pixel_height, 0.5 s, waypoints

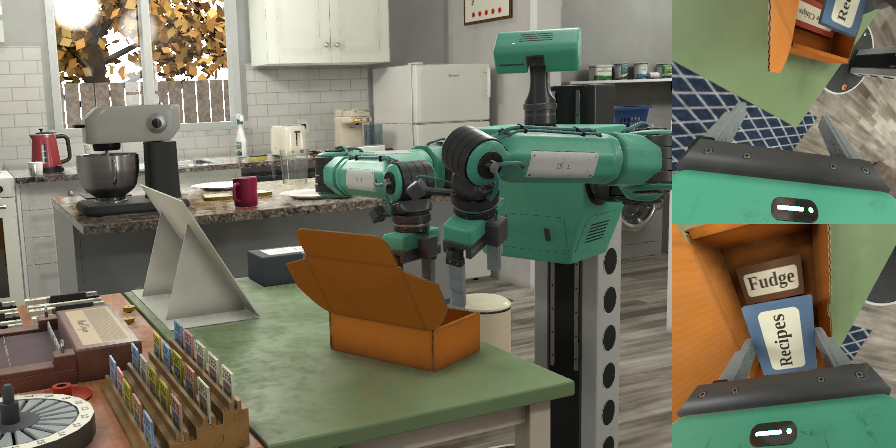R 126 356 1454, 1 100 0, 66 -1 75, 79. L 205 282 1246, 7 94 34, 61 -31 73, 99. Base. Camera 457, -1 15 99, 100 4 0

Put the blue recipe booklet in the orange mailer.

R417297102499498500498 L475279176500500500500 B500500500
